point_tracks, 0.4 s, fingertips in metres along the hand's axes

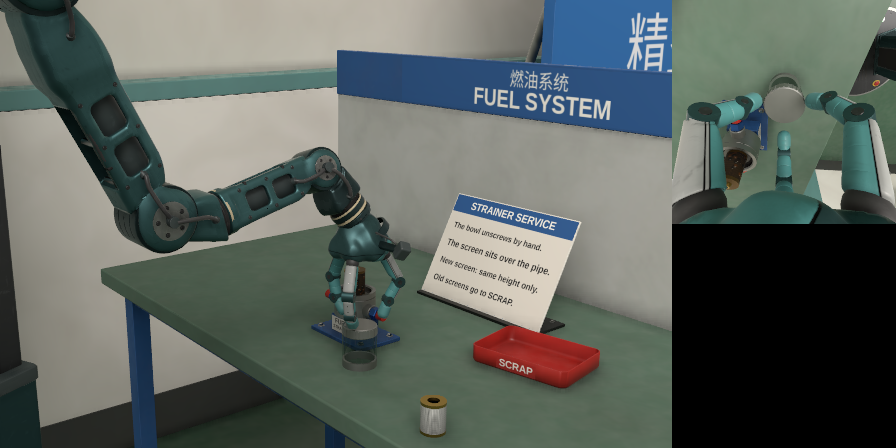R 37 139 1381, 0 97 25, -97 6 -21, 58, tips 0 -38 152, 32 19 152, -32 18 152. Base. Camera 567, 0 -97 -25
0: (358.8, 237.9, 1.351)
1: (382.1, 308.7, 1.389)
2: (334.6, 312.6, 1.372)
3 thumb: (0.000, -0.038, 0.152)
4 index: (0.032, 0.019, 0.152)
5 middle: (-0.032, 0.018, 0.152)
base: (0.000, 0.000, 0.000)

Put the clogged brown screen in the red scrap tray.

0: (356.5, 194.2, 1.394)
1: (382.2, 263.1, 1.437)
2: (330.3, 268.5, 1.409)
3 thumb: (0.000, -0.043, 0.152)
4 index: (0.038, 0.022, 0.152)
5 middle: (-0.038, 0.022, 0.152)
